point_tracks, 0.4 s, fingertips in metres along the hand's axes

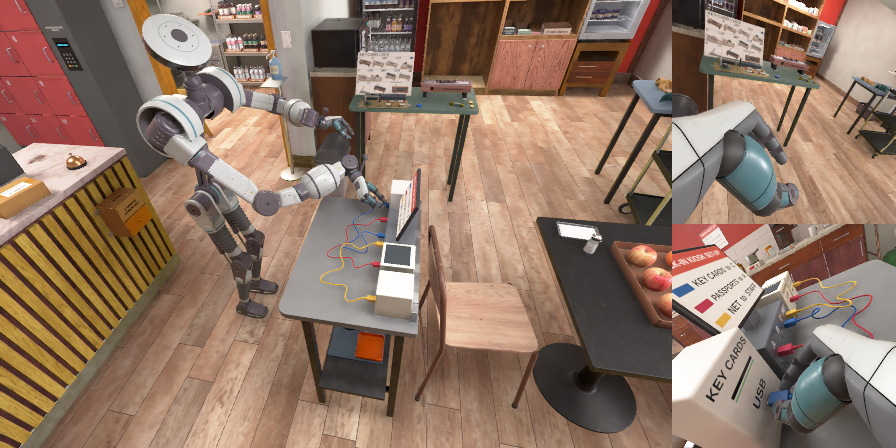R 220 -97 1573, 83 53 15, -32 69 -65, 4, tips 21 41 153, 24 76 155, 9 56 78. L 76 -493 1845, 75 62 24, -31 63 -71, 17, tips 21 -32 153, 23 -84 155, 9 -54 92. Base. Camera 1023, -6 -76 -65
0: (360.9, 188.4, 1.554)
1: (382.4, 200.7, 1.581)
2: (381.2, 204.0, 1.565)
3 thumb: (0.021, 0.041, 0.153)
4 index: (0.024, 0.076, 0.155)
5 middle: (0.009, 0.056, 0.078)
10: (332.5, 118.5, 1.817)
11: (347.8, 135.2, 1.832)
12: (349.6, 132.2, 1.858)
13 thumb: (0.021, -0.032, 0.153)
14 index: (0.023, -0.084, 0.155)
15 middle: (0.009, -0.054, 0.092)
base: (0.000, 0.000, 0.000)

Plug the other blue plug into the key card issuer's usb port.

0: (362.1, 188.7, 1.555)
1: (383.4, 201.3, 1.580)
2: (382.5, 204.0, 1.567)
3 thumb: (0.025, 0.060, 0.147)
4 index: (0.027, 0.055, 0.148)
10: (332.6, 118.6, 1.817)
11: (347.9, 135.3, 1.832)
12: (349.7, 132.4, 1.858)
13 thumb: (0.022, -0.032, 0.153)
